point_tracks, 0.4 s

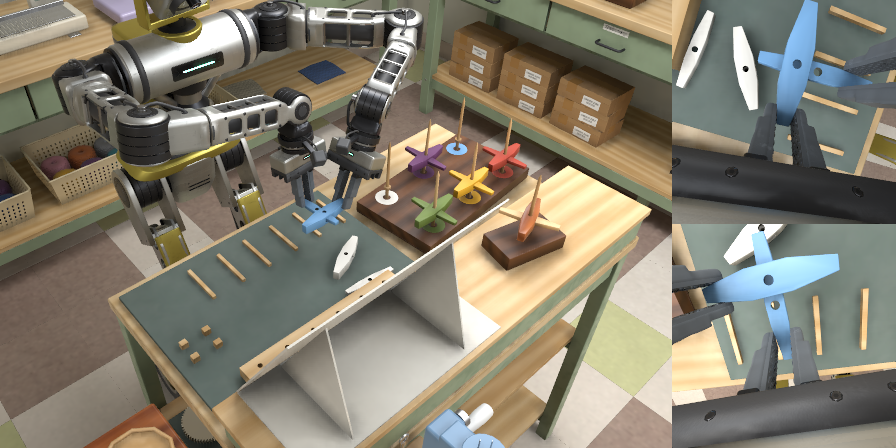R -65 -53 1339, 9 81 59, -70 47 -54, 15. L 13 -48 1340, -28 88 37, -73 -45 51, 16. Base. Camera 964, 0 -74 -67
0: (296.3, 146.4, 1.268)
1: (309.8, 193.4, 1.348)
2: (297.5, 201.0, 1.329)
10: (358.4, 145.8, 1.295)
11: (334.8, 195.9, 1.349)
12: (347.8, 203.5, 1.330)
base: (0.000, 0.000, 0.000)

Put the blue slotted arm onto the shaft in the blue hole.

0: (303.9, 151.1, 1.257)
1: (314.6, 199.8, 1.333)
2: (307.5, 204.3, 1.322)
10: (358.5, 145.7, 1.295)
11: (337.7, 197.5, 1.344)
12: (345.0, 201.7, 1.334)
